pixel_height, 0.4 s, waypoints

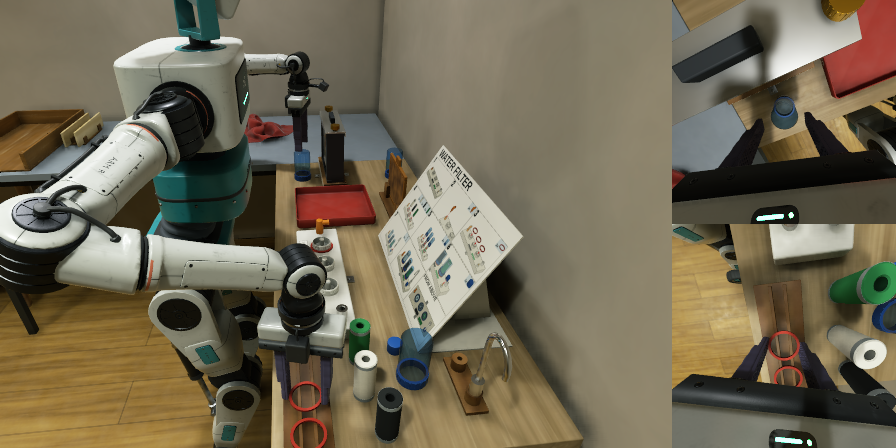R -49 621 468, 0 100 0, 99 0 -15, 56. L -116 517 1374, 0 100 0, -15 0 -99, 76. Base. Camera 648, 0 52 85, 100 0 0

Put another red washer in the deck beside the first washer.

R313315077500500500495 B500500500
